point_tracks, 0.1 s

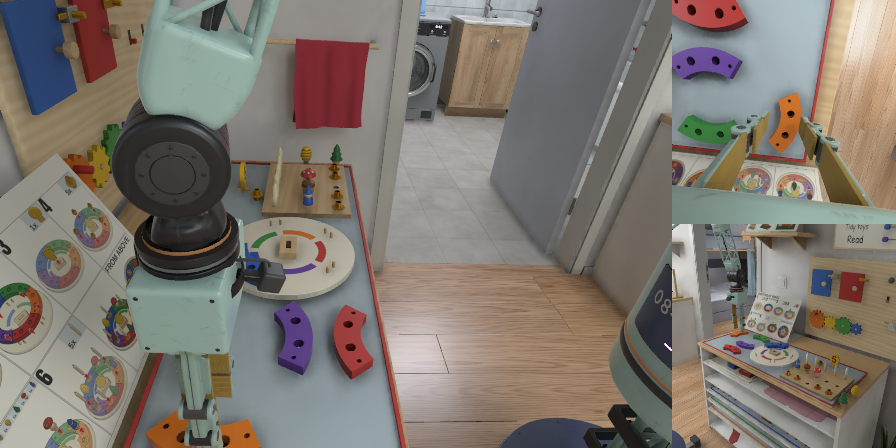R -150 224 537, -6 84 54, 3 54 -84, 62. Base. Camera 557, 6 -85 -52
0: (202.4, 338.3, 0.472)
1: (218.6, 378.6, 0.571)
2: (204.7, 438.6, 0.503)
base: (0.000, 0.000, 0.000)

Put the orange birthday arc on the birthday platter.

0: (201.3, 348.0, 0.468)
1: (216.8, 389.3, 0.565)
2: (204.1, 450.5, 0.496)
